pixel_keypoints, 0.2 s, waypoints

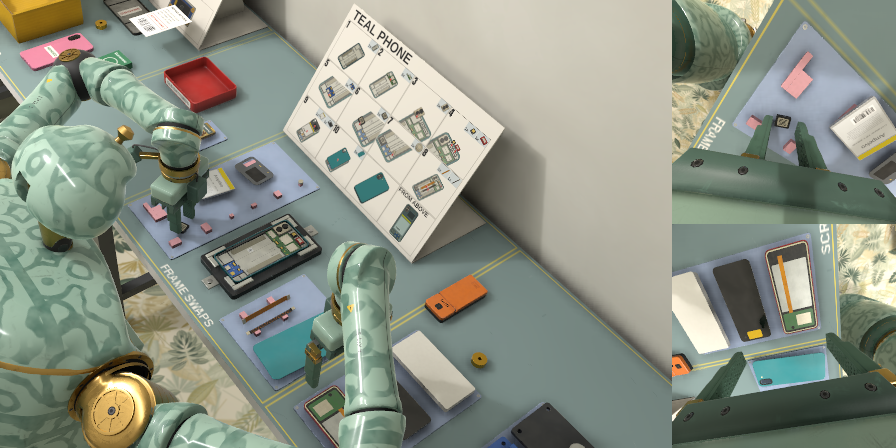R 12 203 1236, -11 67 74, -78 40 -47, 110. L -279 -9 1491, -10 68 73, 45 -62 64, 32. Base. Camera 1145, 10 -67 -74

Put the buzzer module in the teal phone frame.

R517630500540670500473731500 L343422501 B500500500
